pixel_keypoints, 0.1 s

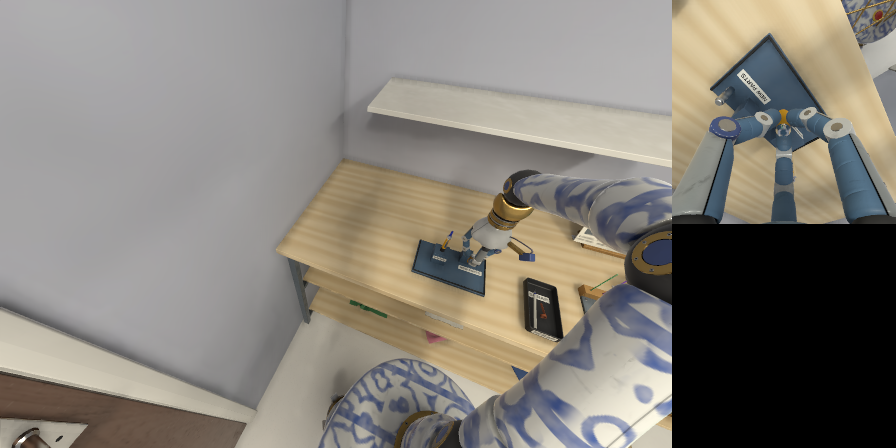R 387 94 685, 0 67 74, -100 -1 1, 9, tips 0 -12 146, 10 6 147, -12 7 146. Base. Camera 694, 0 -67 -74

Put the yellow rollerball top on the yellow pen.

R657485471639529479633532470t500507497i490494494m510494494 B500500500
